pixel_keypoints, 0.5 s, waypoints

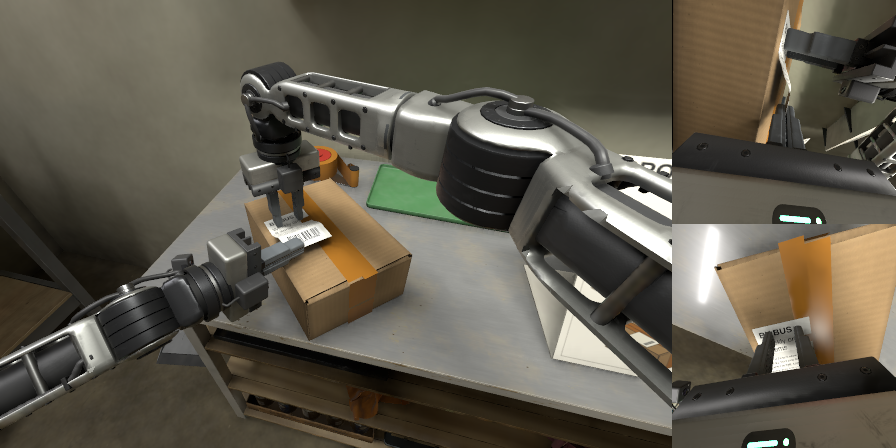R -84 -15 529, 0 75 66, 86 -33 38, 28. L -63 36 456, 69 -33 64, 13 -82 -56, 0. Base. Head -2 41. Camera 1274, 0 -75 -66

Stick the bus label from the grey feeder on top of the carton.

R443396505438496502465481506 L383588500458520491457548509
